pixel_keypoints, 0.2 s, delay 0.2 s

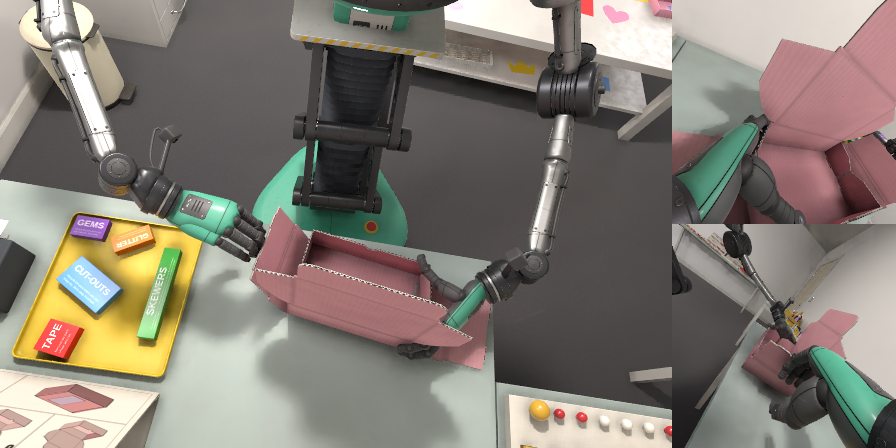R -157 24 718, 32 51 80, 90 9 -42, 35, tips 15 22 125, 21 72 125, 4 71 125, -12 72 122, -27 74 109. L 124 141 736, -92 -13 38, 25 -92 29, 96, tips 19 37 106, 23 -127 109, 4 -130 108, -14 -128 107, -33 -116 94. Base. Camera 1524, 10 -42 -90

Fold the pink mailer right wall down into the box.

R399475495416525499446533501t500500500i500500500m500500500l500500500 L635636510573569510560662509t492498501i498504503m500500500r500501500l500500501 B500500500
